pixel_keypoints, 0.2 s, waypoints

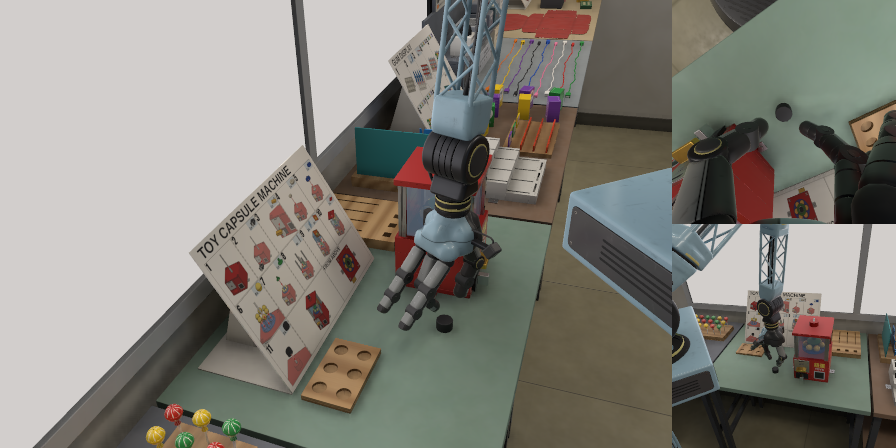R 204 129 1119, 4 87 50, -82 31 -48, 41, tips 0 -33 176, 30 125 157, 0 31 178, -30 123 158. Camera 785, -7 -85 -52

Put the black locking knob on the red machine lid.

R612532509620603511596625506t500500500i500500500m500500500r500502498
